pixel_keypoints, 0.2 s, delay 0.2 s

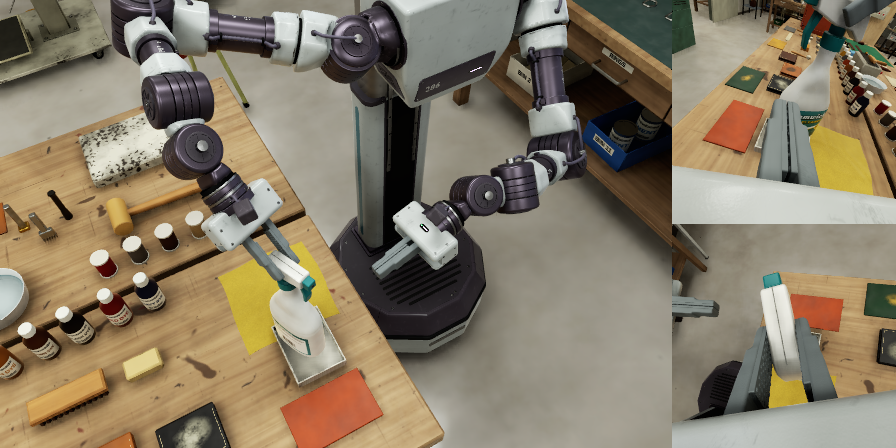R -72 74 839, 58 77 28, -65 64 -42, 23. L 60 85 908, -79 59 -16, -58 -64 50, 0. Camera 1007, -6 -59 -81

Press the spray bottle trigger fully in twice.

R409482506463565500453580511 L589514499529571500538587498
